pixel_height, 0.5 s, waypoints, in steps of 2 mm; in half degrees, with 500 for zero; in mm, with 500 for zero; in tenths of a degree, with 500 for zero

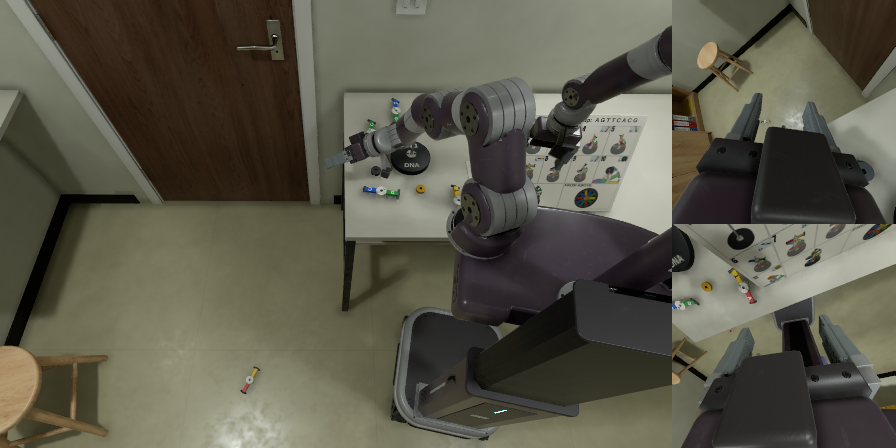R 506 827 637, 0 100 0, 98 0 -20, 94. L 5 980 754, -77 63 11, 51 49 70, 60. Base. Camera 1909, 1 88 48, 100 -1 0

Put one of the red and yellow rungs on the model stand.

R536159541 L342167440531541461500 B500500500
